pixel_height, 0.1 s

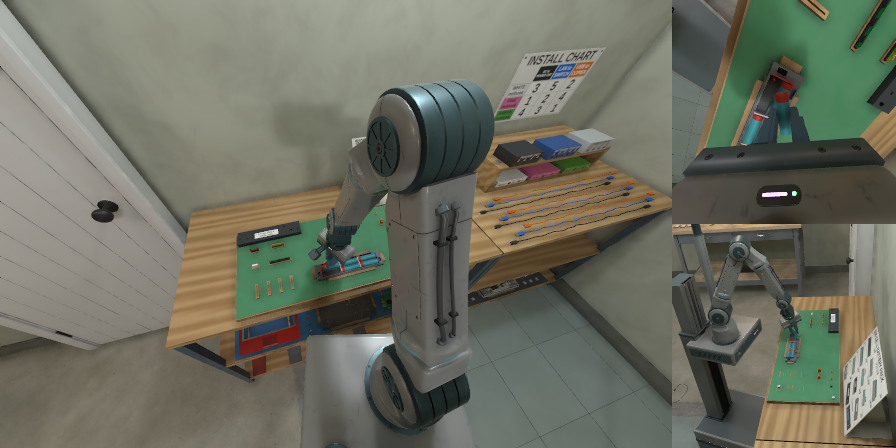R -14 639 407, -14 98 13, -73 -19 66, 17. Base. Camera 720, 0 75 66, 100 0 0

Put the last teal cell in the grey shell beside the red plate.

R330264076504540503483 B500500500
